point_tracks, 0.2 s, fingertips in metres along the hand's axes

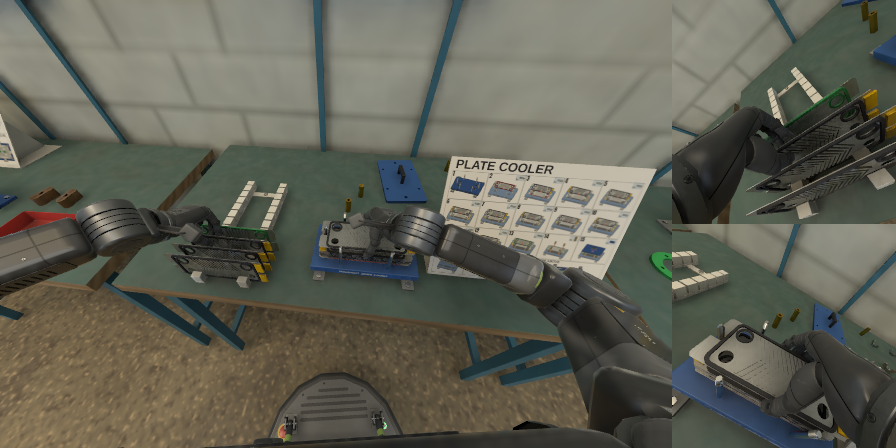R 84 36 592, -23 57 79, 4 -80 60, 79, tips 20 -3 123, 27 98 126, 3 84 126, -13 85 123, -27 97 106. L -315 36 569, 1 58 81, -12 81 -58, 9, tips 15 -35 125, 24 -60 126, 6 -58 125, -10 -40 66, -21 -39 59. Base. Head -3 46. Camera 539, 0 -67 -74
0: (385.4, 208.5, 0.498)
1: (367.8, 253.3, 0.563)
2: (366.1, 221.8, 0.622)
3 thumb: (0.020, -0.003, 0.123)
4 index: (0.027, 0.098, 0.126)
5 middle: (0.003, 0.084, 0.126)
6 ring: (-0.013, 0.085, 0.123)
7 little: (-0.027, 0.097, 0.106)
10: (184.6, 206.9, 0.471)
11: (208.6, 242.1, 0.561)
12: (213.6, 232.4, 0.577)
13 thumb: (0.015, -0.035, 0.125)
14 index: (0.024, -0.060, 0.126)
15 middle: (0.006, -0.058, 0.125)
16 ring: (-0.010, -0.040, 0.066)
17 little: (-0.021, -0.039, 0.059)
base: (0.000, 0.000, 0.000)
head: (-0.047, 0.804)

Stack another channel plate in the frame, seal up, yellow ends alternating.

0: (385.4, 208.3, 0.497)
1: (367.7, 250.7, 0.566)
2: (366.2, 223.8, 0.617)
3 thumb: (0.018, 0.001, 0.123)
4 index: (0.027, 0.095, 0.127)
5 middle: (0.003, 0.080, 0.126)
6 ring: (-0.013, 0.079, 0.123)
7 little: (-0.027, 0.099, 0.106)
10: (185.0, 206.5, 0.472)
11: (208.6, 242.1, 0.561)
12: (213.9, 232.0, 0.579)
13 thumb: (0.015, -0.034, 0.125)
14 index: (0.024, -0.059, 0.126)
15 middle: (0.006, -0.061, 0.126)
16 ring: (-0.010, -0.040, 0.067)
